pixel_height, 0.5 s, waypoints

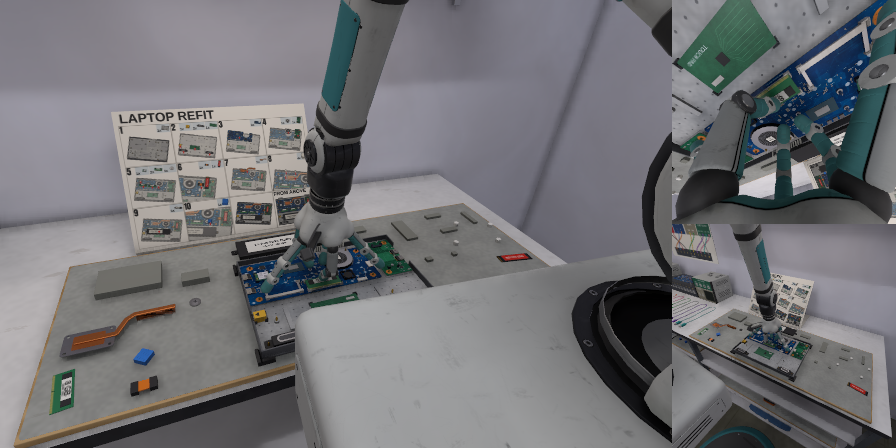R -8 451 578, -5 99 12, -37 -13 92, 27, tips 0 -21 147, 113 -37 129, 13 17 147, -13 17 146, -111 -36 131. Base. Camera 501, 3 52 85, 100 -5 0

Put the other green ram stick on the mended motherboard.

R319256073500500500501t500499500i500500500m501501501r500500500l498499498 B500500500
